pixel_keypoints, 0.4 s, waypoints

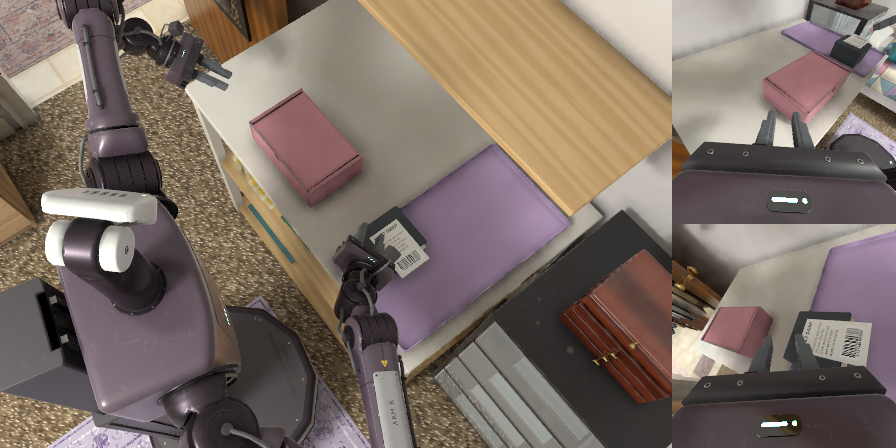R 72 22 1237, 18 -57 80, 82 54 20, 32. L -257 -332 1384, 84 35 41, -19 91 -37, 22. Base. Camera 1312, 0 -37 -93

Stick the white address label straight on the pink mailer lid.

R544600489548531488563558493 L339248500 B500500500
